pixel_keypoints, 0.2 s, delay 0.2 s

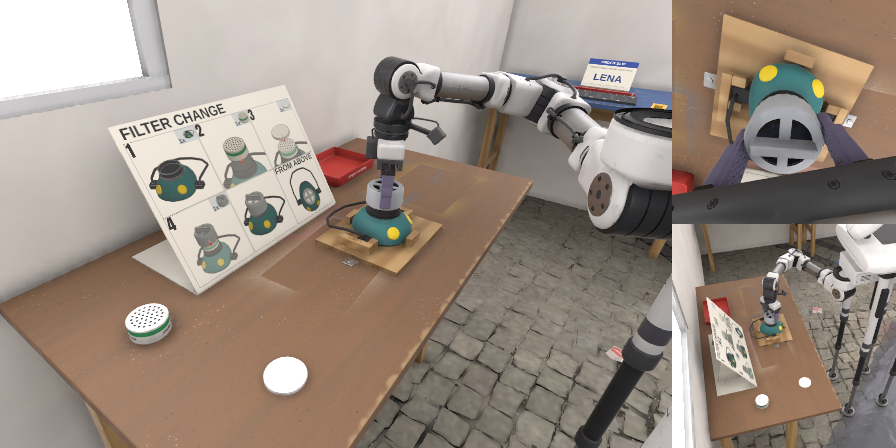R 99 -62 814, -3 86 51, -9 51 -86, 73. Base. Camera 1280, 2 -86 -51

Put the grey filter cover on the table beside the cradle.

R554365497547438493548465503 B500500500
